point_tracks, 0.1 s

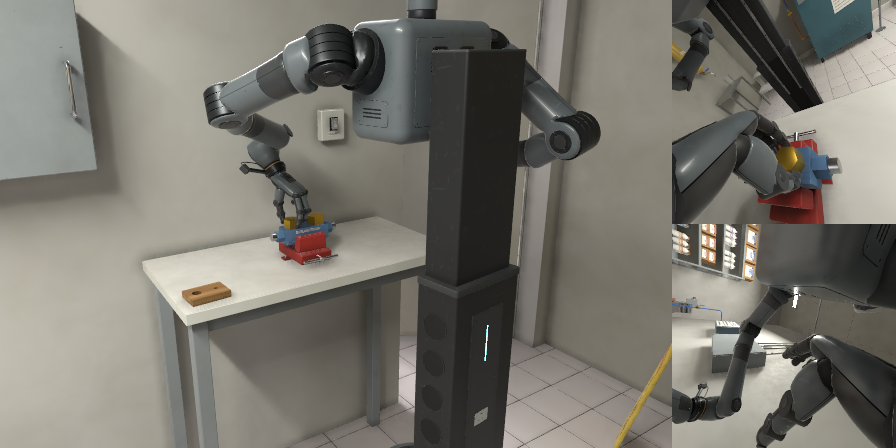R 149 -264 1513, -94 4 35, -33 -44 -84, 96, tips 17 -13 122, 29 106 123, 6 107 125, -18 107 121. L -128 -13 1605, 2 96 29, -86 -13 50, 34, tips 21 -21 124, 26 -73 125, 6 -70 124, -14 -43 56. Base. Camera 1420, -1 -96 -29
0: (434.3, 121.1, 1.472)
1: (395.2, 137.7, 1.562)
2: (384.7, 112.7, 1.465)
3: (0.017, -0.013, 0.122)
4: (0.029, 0.106, 0.123)
5: (0.006, 0.107, 0.125)
6: (-0.018, 0.107, 0.121)
10: (288.5, 177.6, 1.570)
11: (282.9, 217.3, 1.618)
12: (298.1, 219.7, 1.592)
13: (0.021, -0.021, 0.124)
14: (0.026, -0.073, 0.125)
15: (0.006, -0.070, 0.124)
16: (-0.014, -0.043, 0.056)
base: (0.000, 0.000, 0.000)

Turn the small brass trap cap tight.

0: (434.3, 121.1, 1.471)
1: (395.2, 137.7, 1.561)
2: (384.7, 112.7, 1.464)
10: (287.6, 173.0, 1.565)
11: (281.9, 213.0, 1.614)
12: (297.7, 215.4, 1.585)
13: (0.020, -0.021, 0.124)
14: (0.026, -0.076, 0.125)
15: (0.006, -0.072, 0.124)
16: (-0.013, -0.043, 0.056)
